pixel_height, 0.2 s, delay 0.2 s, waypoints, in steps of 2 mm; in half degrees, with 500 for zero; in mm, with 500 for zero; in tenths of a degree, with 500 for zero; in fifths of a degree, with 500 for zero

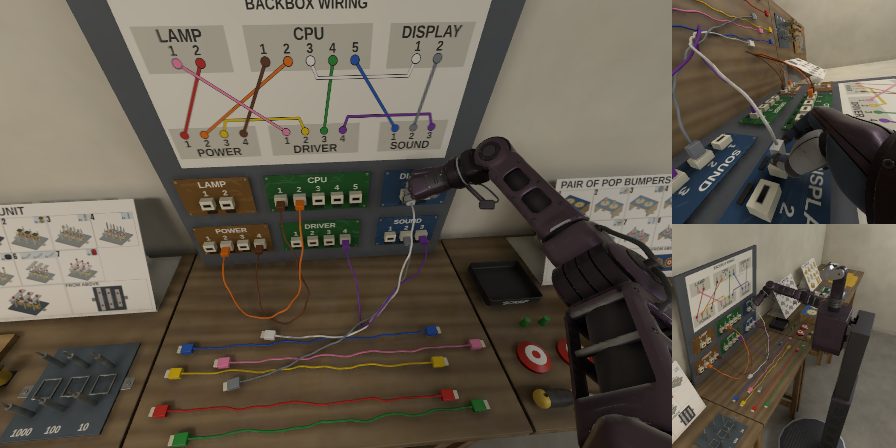R 183 406 524, -12 80 58, -98 1 -22, 4, tips 14 30 104, 14 55 106, 6 38 53, -9 36 47, -19 35 43. Base. Head -4 43. Camera 1526, 0 68 73, 100 0 0

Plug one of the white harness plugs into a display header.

R409198558517500501496t498534480i507457472m500499501r500500500l500500500 B500500500 E496500
